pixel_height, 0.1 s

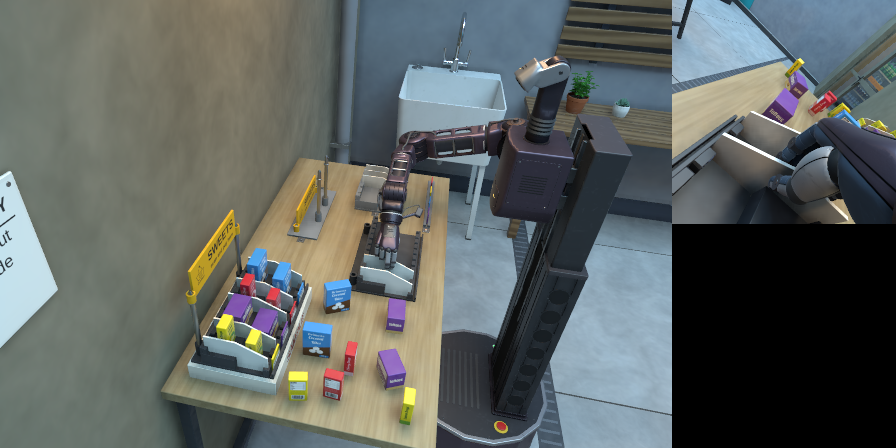R 189 901 1066, -2 100 -9, -17 -9 -98, 0, tips 13 34 104, 19 46 105, 5 45 105, -8 34 48, -16 31 49. Base. Camera 965, 2 58 81, 100 -4 0

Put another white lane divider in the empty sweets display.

R389264064500500500500t500498500i500502500m500502500r499500500l500500501 B500500500
